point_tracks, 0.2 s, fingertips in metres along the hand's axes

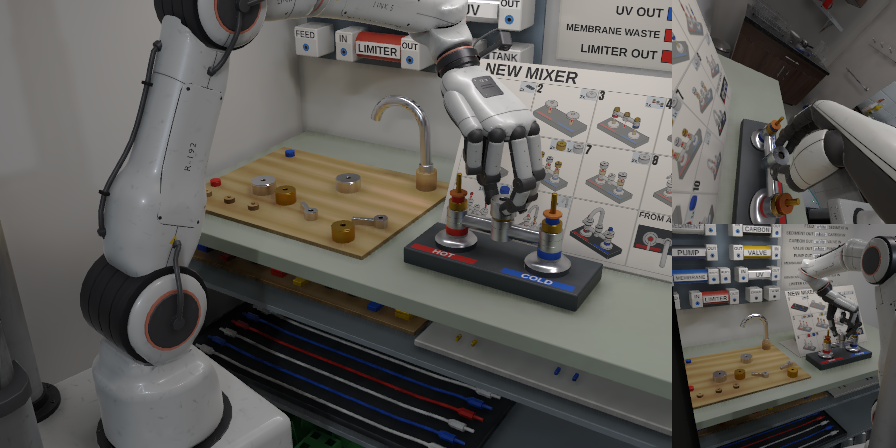R 247 -40 1126, 7 92 38, 44 31 -84, 30, tips 22 41 177, 34 93 178, 8 91 177, -15 61 79, -31 59 72. Base. Camera 587, -4 -90 -43
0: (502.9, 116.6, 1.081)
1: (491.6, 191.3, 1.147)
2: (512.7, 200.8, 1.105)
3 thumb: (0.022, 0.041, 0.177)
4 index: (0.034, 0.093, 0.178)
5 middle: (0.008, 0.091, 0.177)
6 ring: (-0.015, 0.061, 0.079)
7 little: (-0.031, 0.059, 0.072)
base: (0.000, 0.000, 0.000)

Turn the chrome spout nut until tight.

0: (503.5, 116.5, 1.081)
1: (494.9, 192.4, 1.142)
2: (510.6, 199.4, 1.110)
3 thumb: (0.022, 0.040, 0.177)
4 index: (0.034, 0.094, 0.178)
5 middle: (0.008, 0.092, 0.177)
6 ring: (-0.014, 0.060, 0.079)
7 little: (-0.030, 0.059, 0.073)
